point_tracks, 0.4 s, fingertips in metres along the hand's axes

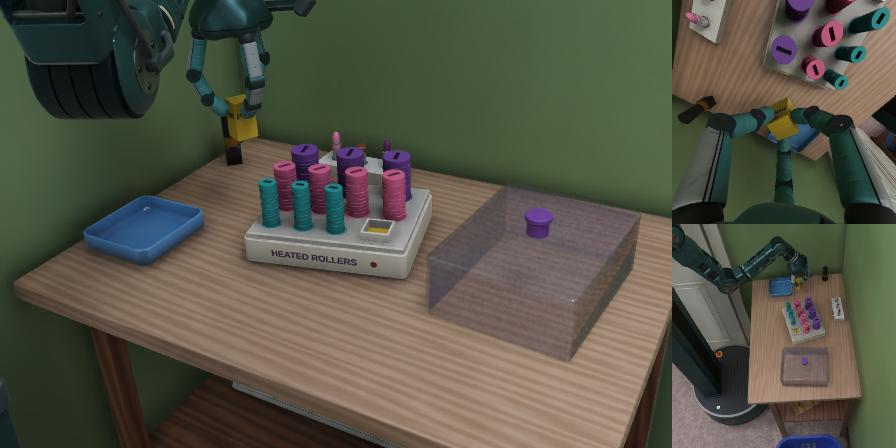R -121 -154 983, 5 87 49, -47 46 -76, 26, tips 0 -22 152, 15 9 152, -20 12 152. Camera 1309, -5 -87 -49
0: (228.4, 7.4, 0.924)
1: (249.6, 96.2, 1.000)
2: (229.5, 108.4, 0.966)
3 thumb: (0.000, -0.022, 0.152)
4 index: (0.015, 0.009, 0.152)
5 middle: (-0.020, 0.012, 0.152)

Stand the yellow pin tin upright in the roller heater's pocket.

0: (269.1, 10.2, 0.884)
1: (287.9, 105.2, 0.952)
2: (269.4, 112.7, 0.933)
3 thumb: (0.000, -0.010, 0.147)
4 index: (0.006, 0.003, 0.147)
5 middle: (-0.006, 0.000, 0.145)
